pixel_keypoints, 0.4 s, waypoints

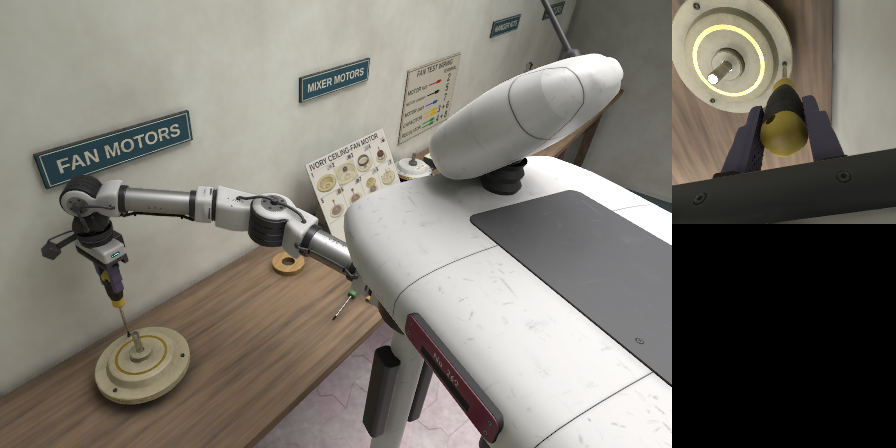R -494 129 989, -4 82 57, -83 -35 44, 33. Base. Camera 919, 5 -82 -57

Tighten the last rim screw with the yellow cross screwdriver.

R261518497280591496272576498
